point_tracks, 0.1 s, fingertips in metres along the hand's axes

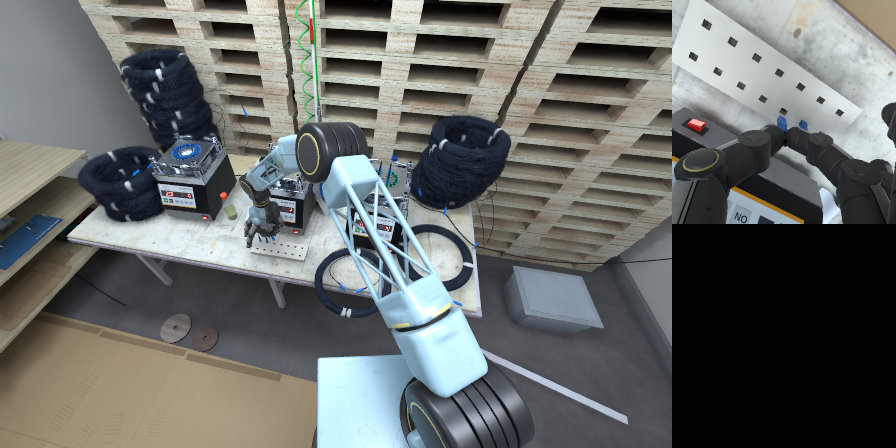R -274 36 1138, 1 65 76, -94 26 -21, 0, tips 0 -11 175, 30 97 175, 0 10 178, -30 99 175. Base. Head -2 50. Camera 989, 0 -65 -76
0: (264.1, 212.1, 1.047)
1: (272.3, 230.9, 1.140)
2: (267.5, 232.2, 1.136)
3 thumb: (0.000, -0.011, 0.175)
4 index: (0.030, 0.097, 0.175)
5 middle: (0.000, 0.010, 0.178)
6 ring: (-0.030, 0.099, 0.175)
base: (0.000, 0.000, 0.000)
head: (-0.036, 0.865)

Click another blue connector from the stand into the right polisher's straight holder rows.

0: (262.7, 207.4, 1.027)
1: (271.2, 227.1, 1.120)
2: (266.4, 228.3, 1.116)
3 thumb: (0.000, -0.001, 0.171)
4 index: (0.030, 0.094, 0.176)
5 middle: (0.000, -0.006, 0.170)
6 ring: (-0.030, 0.095, 0.176)
